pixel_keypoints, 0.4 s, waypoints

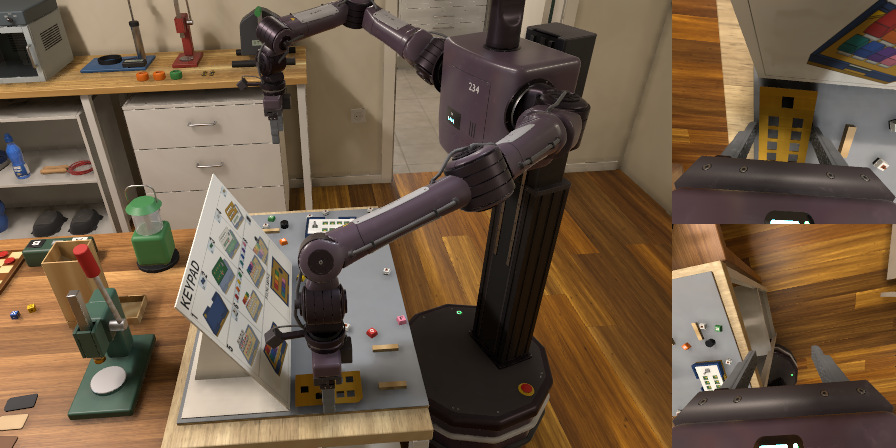R -169 -263 1501, 3 83 56, 3 -56 83, 77. L -15 299 951, 3 83 56, -6 -56 83, 76. Base. Camera 800, -3 -83 -56

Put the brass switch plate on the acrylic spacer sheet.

R437303500 L488669497490720480491756515 B500500500
